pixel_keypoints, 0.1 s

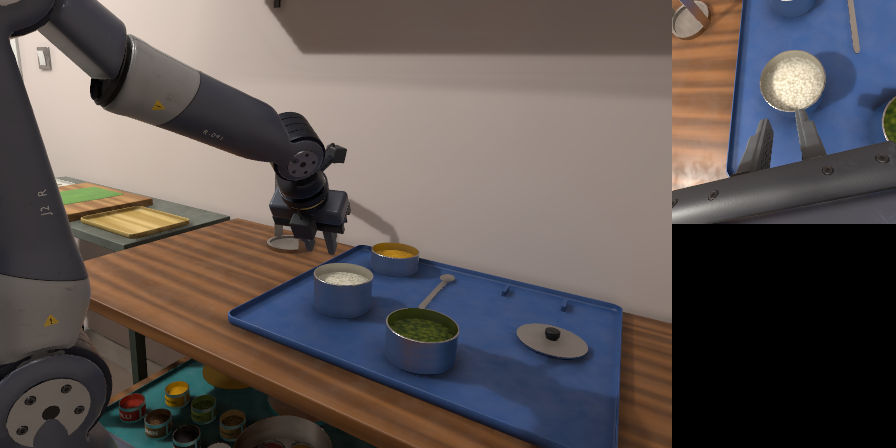R -25 34 771, 14 60 79, 95 13 -27, 28. Base. Camera 401, 5 -96 -28

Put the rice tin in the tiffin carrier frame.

R466487556467538556493543558 B500500500
